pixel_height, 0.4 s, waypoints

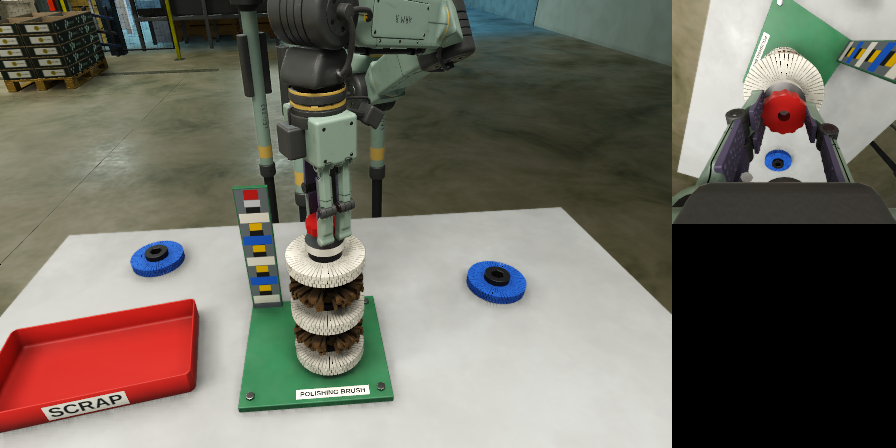R -24 290 464, 0 100 0, -51 0 86, 41. Base. Camera 563, -1 54 84, 100 3 0

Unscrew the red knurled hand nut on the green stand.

R322219272500539500511 B500500500
